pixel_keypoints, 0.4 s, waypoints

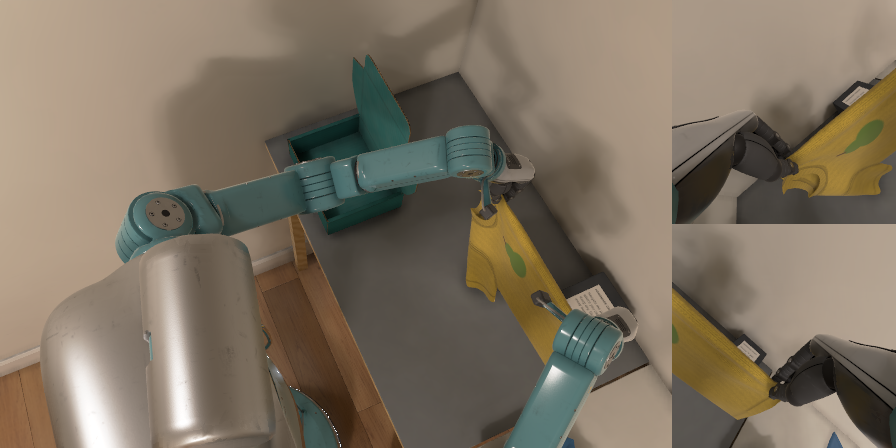R 420 189 994, 0 43 90, 92 -36 17, 0, tips 15 36 126, 22 50 126, 3 48 126. L 305 -51 1110, 0 43 90, -91 37 -17, 0, tips 15 -37 125, 21 -52 126, 5 -51 126. Base. Camera 1254, 0 -43 -90

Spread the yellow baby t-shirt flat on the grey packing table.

R792626477753664479765655480t504537482i496478489m502489492 L686390480t504465483i498522489m499513493 B500500500
